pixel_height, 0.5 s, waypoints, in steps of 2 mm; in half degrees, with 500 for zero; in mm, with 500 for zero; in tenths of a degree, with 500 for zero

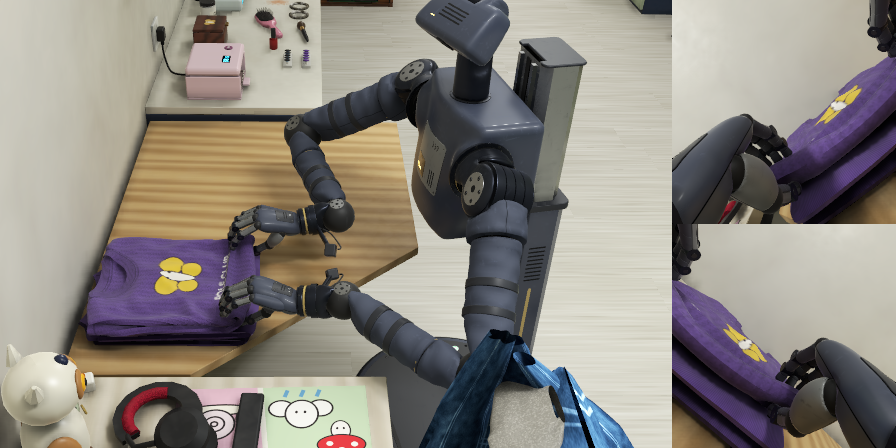R -185 1070 1436, -73 68 -3, -67 -72 -21, 27, tips 15 25 125, 21 67 125, 4 68 126, -12 68 122, -28 70 109. L -177 1070 1225, -73 68 -2, 67 72 -17, 30, tips 14 -24 125, 21 -68 125, 4 -68 126, -13 -69 122, -28 -70 109. Base. Camera 1859, 1 57 82, 100 -2 0

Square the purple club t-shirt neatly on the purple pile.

R238246397500500500516t500492500i500509500m500509500r500509500l500509500 L232309397500500500519t501511499i500491500m500492500r500492500l500492500 B500500499
